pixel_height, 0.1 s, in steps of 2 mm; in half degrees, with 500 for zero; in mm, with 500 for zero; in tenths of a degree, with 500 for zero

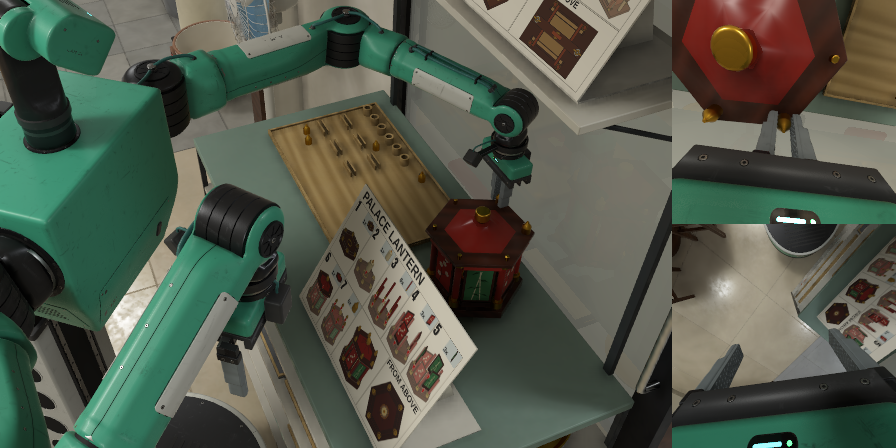R -110 756 562, 0 100 0, 31 0 95, 110. L 311 1043 1139, 1 100 0, -38 1 93, 17. Base. Camera 2064, -1 70 72, 100 2 0

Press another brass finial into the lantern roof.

R257346654500500500500 L499198508500500500483 B500500500
